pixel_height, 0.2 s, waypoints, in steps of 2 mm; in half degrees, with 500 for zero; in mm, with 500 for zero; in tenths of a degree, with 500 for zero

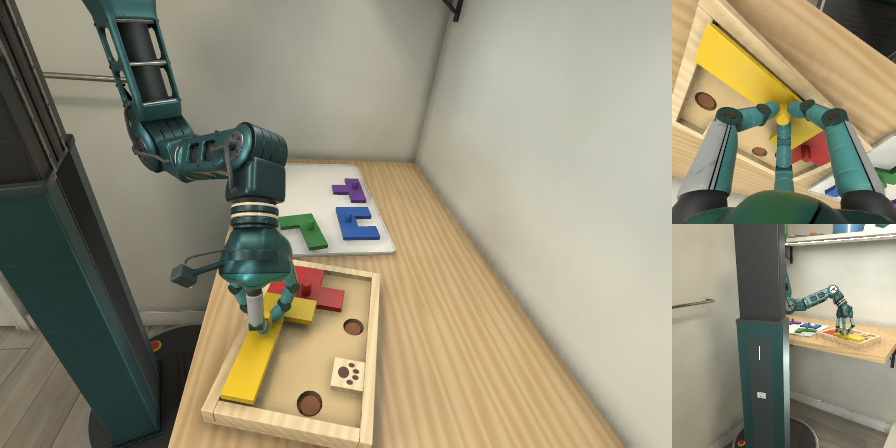R -73 397 325, 6 100 -5, -5 6 100, 12, tips 0 -15 152, 12 7 152, -13 7 151. Base. Camera 1319, 5 56 83, 100 -9 0

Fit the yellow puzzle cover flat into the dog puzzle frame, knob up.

R264319459500500499488t500514493i486488490m514488490 B500500500
